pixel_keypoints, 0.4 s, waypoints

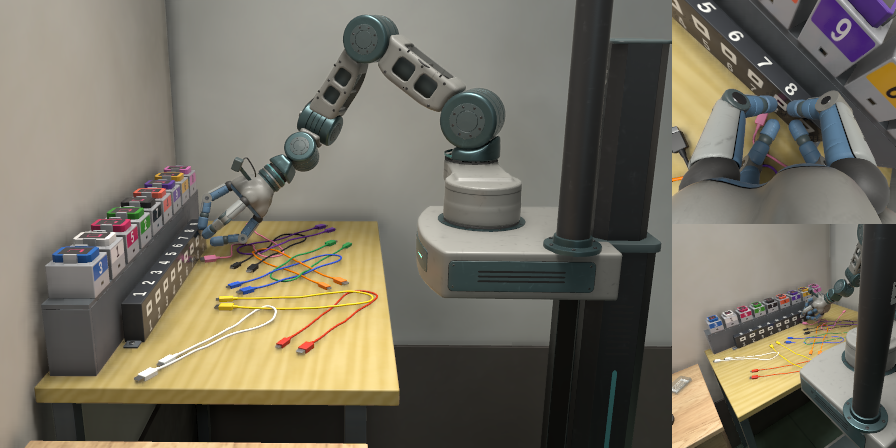R -268 16 1498, -75 66 -11, -16 -2 99, 30, tips 0 -25 157, 18 0 154, 0 23 157, -22 0 157. Base. Camera 479, 0 -96 -27

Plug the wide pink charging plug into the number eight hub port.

R416454499374509501374508497t500502500i512500505m500500500r499500500 B500500500
